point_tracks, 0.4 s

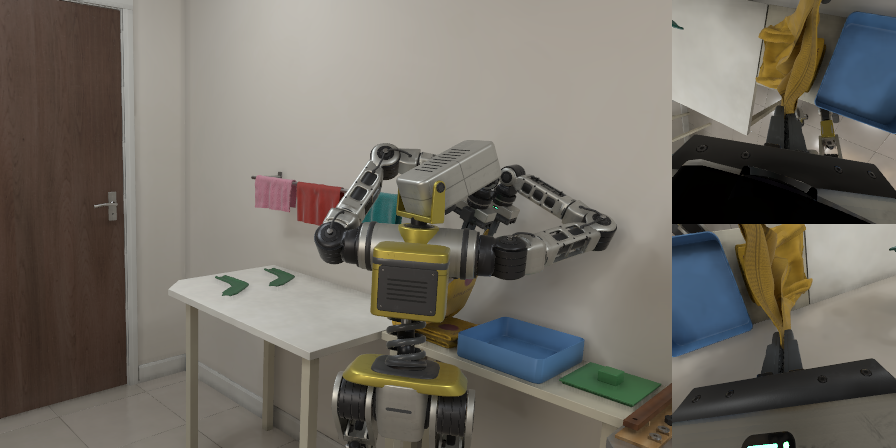R 469 37 1850, -23 86 46, -65 -48 58, 4. L 375 48 1760, -22 86 46, 65 48 -59, 3. Base. Camera 649, 4 -99 -16
0: (500.4, 201.1, 1.795)
1: (489.7, 237.0, 1.843)
2: (483.6, 233.2, 1.857)
10: (476.2, 203.6, 1.705)
11: (465.7, 241.3, 1.753)
12: (459.6, 237.4, 1.766)
base: (0.000, 0.000, 0.000)

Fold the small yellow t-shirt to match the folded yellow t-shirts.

0: (503.4, 200.5, 1.788)
1: (493.9, 237.2, 1.833)
2: (488.3, 234.0, 1.846)
10: (479.2, 203.1, 1.698)
11: (469.8, 241.5, 1.743)
12: (464.4, 238.4, 1.755)
